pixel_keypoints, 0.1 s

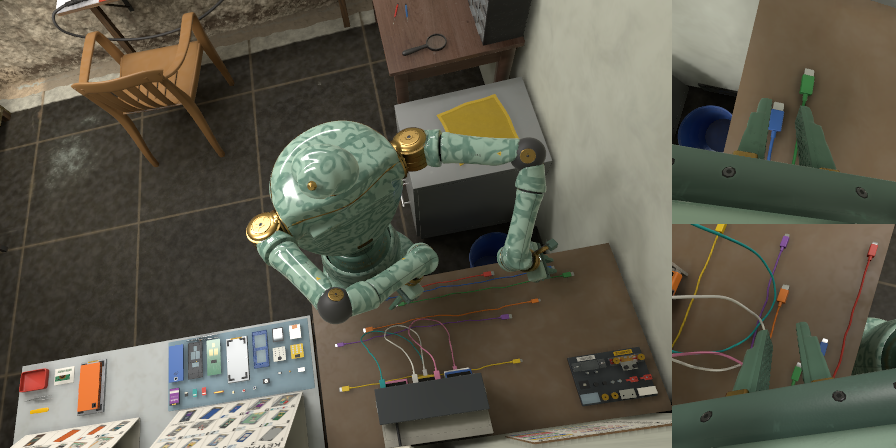R 162 236 1464, -36 67 64, -60 -70 40, 25. L 664 130 1493, 77 17 62, 13 91 -40, 25. Base. Camera 1577, -18 -37 -91

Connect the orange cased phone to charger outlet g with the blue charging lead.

R570575523554615525546596525 L692554500 B500500500
